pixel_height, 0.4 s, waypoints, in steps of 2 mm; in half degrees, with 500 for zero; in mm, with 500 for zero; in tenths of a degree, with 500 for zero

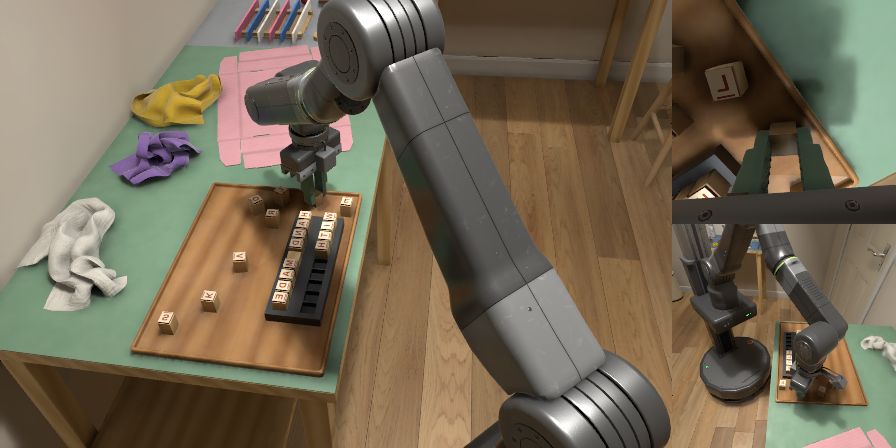R -76 722 844, 0 100 0, 65 0 76, 21. Base. Camera 1552, -4 69 72, 100 5 0

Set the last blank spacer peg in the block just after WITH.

R313181430500503500479
